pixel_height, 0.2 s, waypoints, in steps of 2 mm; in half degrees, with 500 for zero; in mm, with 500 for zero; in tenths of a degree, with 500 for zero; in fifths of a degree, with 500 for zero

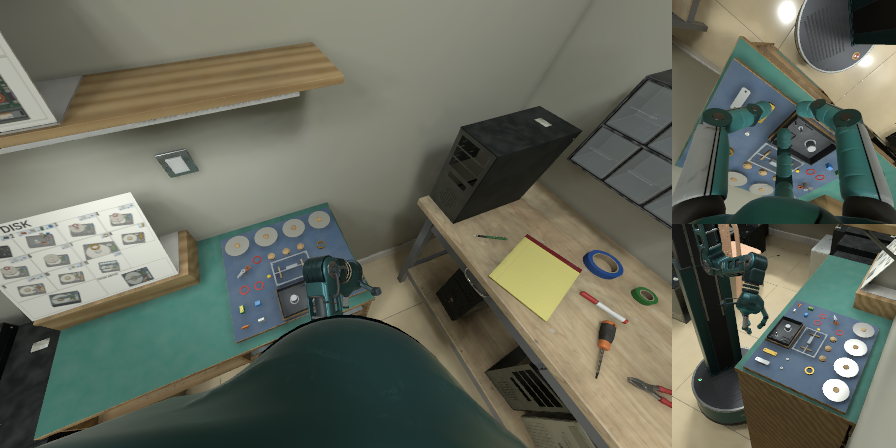R 26 736 271, 0 100 0, -86 0 -52, 35, tips 0 -26 152, 22 13 152, -22 13 152. Base. Head 7 54. Camera 1730, 0 81 59, 100 0 0

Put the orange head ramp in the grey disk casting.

R343291497500501500500t500500499i500500500m500500500 B515502621
